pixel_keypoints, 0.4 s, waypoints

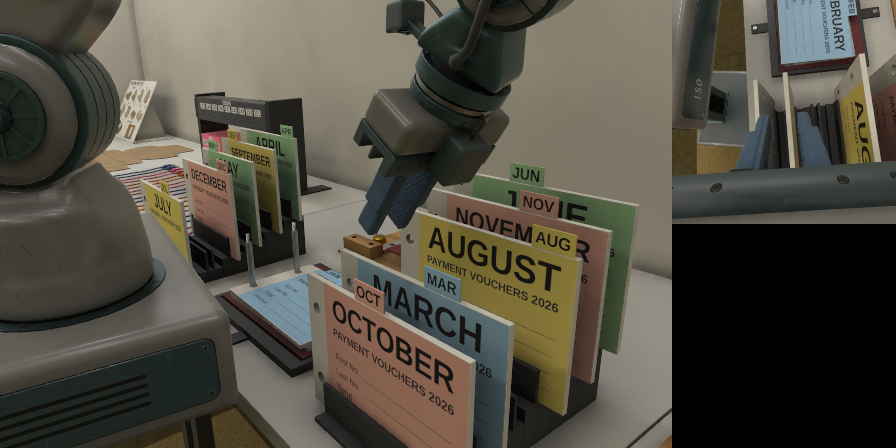R 46 -8 477, -32 69 66, 81 -16 56, 24. Base. Camera 364, -5 -95 -31

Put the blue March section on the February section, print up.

R621384486543547496581529495 B500500500
